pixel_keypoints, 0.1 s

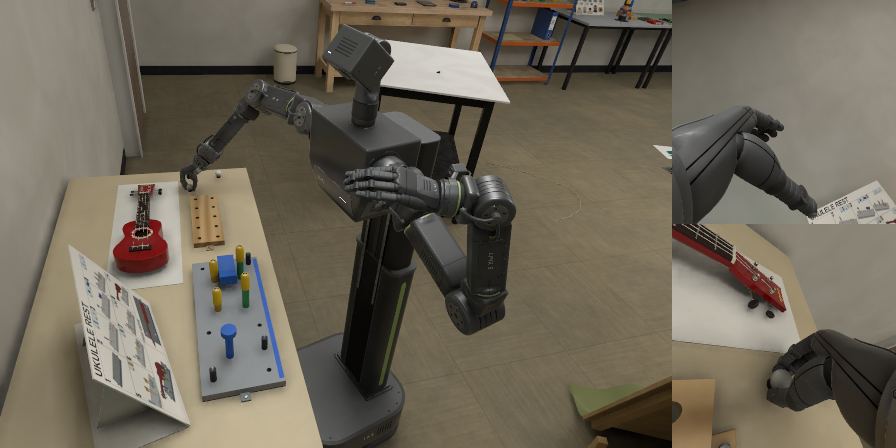R -565 -142 1838, -10 81 58, -92 -29 25, 15, tips 13 24 105, 20 52 106, 5 52 106, -8 34 55, -18 33 50. L 50 -51 787, -85 22 47, 52 46 72, 81, tips 13 10 103, 18 -89 104, 3 -90 105, -11 -90 102, -24 -88 86. Base. Camera 1844, 9 -81 -58

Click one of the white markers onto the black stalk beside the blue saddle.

R352403500356445501352443499t500511496i499495499m500496498r500500499l500500498 L597423500543475500514428500 B500500500
